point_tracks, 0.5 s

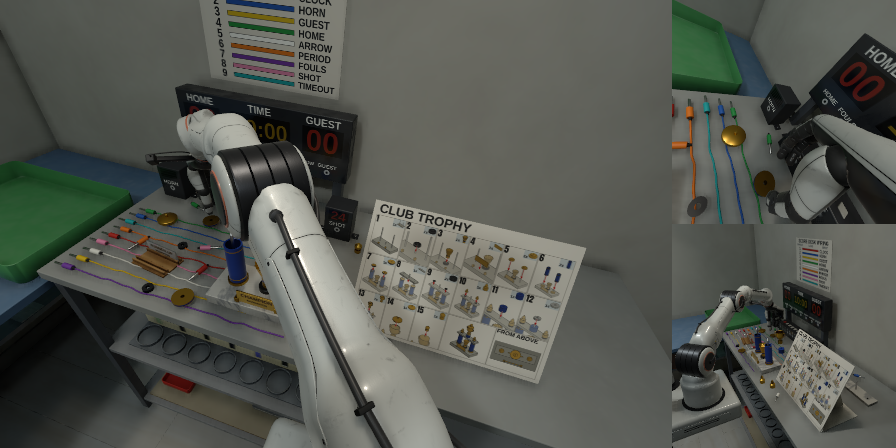R -384 -69 916, -7 79 61, -41 -58 70, 56, tips 21 28 177, 34 105 178, 9 106 177, -14 57 93, -31 56 85. Base. Camera 634, 8 -78 -62
0: (197.8, 163.2, 0.843)
1: (207.5, 206.8, 0.890)
2: (204.5, 193.2, 0.943)
3: (0.021, 0.028, 0.177)
4: (0.034, 0.105, 0.178)
5: (0.009, 0.106, 0.177)
6: (-0.014, 0.057, 0.093)
7: (-0.031, 0.056, 0.085)
base: (0.000, 0.000, 0.000)

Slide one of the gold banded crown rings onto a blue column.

0: (199.3, 167.8, 0.852)
1: (208.5, 210.5, 0.899)
2: (205.3, 196.7, 0.952)
4: (0.034, 0.104, 0.178)
7: (-0.030, 0.056, 0.084)
